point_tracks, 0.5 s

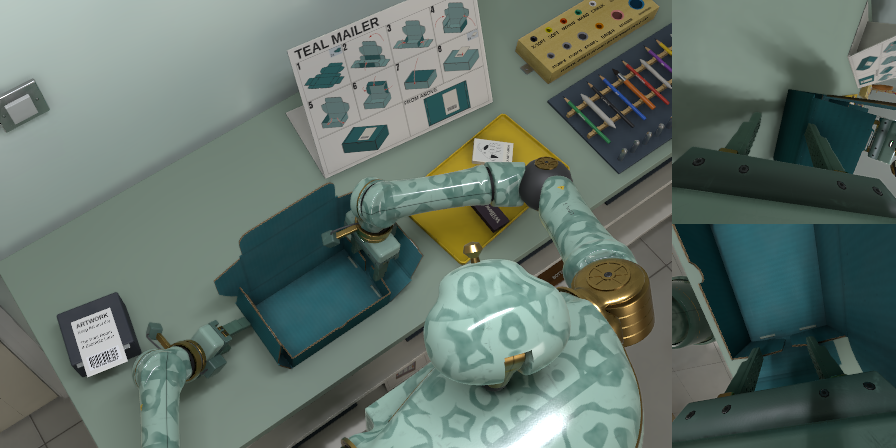R 61 71 1640, -5 52 85, -57 -72 40, 62. L -193 210 1595, 49 -19 85, 56 -68 -47, 62. Base. Camera 1570, -1 -46 -89
0: (372.0, 227.8, 1.537)
1: (379.2, 275.4, 1.623)
2: (354.6, 244.3, 1.656)
10: (191.6, 355.5, 1.493)
11: (243.1, 321.2, 1.576)
12: (221.1, 348.1, 1.614)
base: (0.000, 0.000, 0.000)

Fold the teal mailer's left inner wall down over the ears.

0: (371.9, 229.6, 1.546)
1: (379.7, 277.5, 1.631)
2: (355.1, 246.4, 1.665)
10: (222.2, 347.5, 1.486)
11: (261.3, 307.1, 1.576)
12: (241.9, 330.7, 1.608)
